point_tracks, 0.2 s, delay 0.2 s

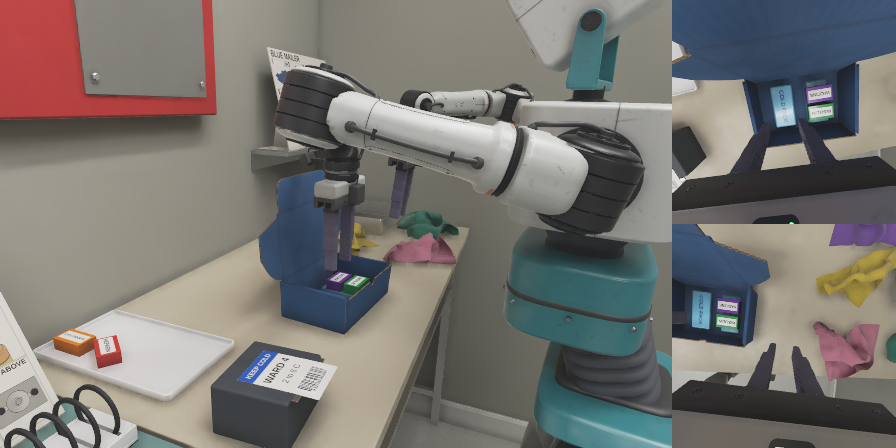R 153 -30 1085, -12 94 31, 47 -22 86, 30. L 5 72 892, -3 96 28, 47 -23 85, 54. Base. Camera 429, 3 -96 -27
0: (405.3, 162.9, 1.048)
1: (393.3, 212.8, 1.063)
2: (400.3, 208.8, 1.106)
10: (339.4, 200.7, 0.859)
11: (345.3, 253.1, 0.924)
12: (328.6, 263.9, 0.861)
base: (0.000, 0.000, 0.000)

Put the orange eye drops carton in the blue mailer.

0: (405.3, 162.8, 1.048)
1: (393.3, 212.7, 1.064)
2: (400.4, 208.7, 1.106)
10: (301.6, 211.8, 0.757)
11: (309.0, 270.5, 0.819)
12: (289.6, 282.5, 0.762)
